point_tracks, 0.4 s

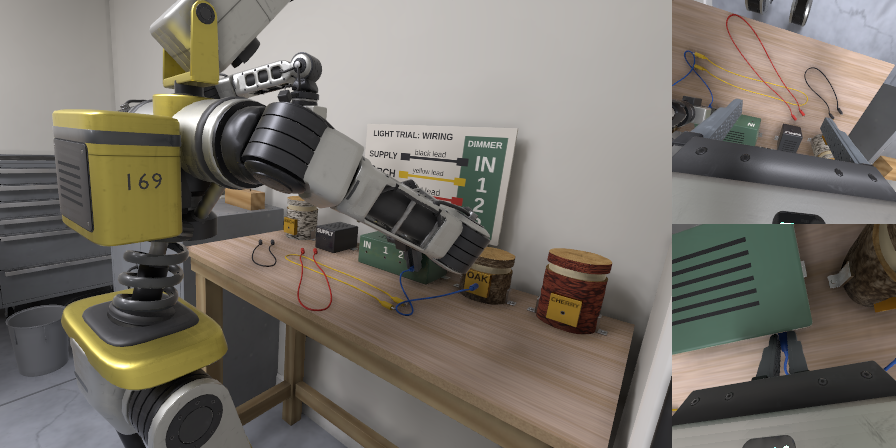R 203 106 958, 21 83 51, 74 20 -64, 12. L -85 -169 923, -7 97 22, -76 -19 62, 110. Base. Camera 352, 7 -97 -22
0: (407.7, 225.5, 0.896)
1: (407.6, 262.1, 0.968)
2: (418.3, 265.4, 0.948)
10: (303.4, 105.9, 0.896)
11: (283.6, 153.8, 0.964)
12: (320.0, 158.0, 0.883)
base: (0.000, 0.000, 0.000)

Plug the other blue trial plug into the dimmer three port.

0: (407.7, 225.2, 0.896)
1: (404.4, 260.7, 0.974)
2: (421.8, 266.1, 0.941)
10: (303.2, 105.8, 0.896)
11: (283.5, 153.7, 0.963)
12: (319.9, 157.9, 0.882)
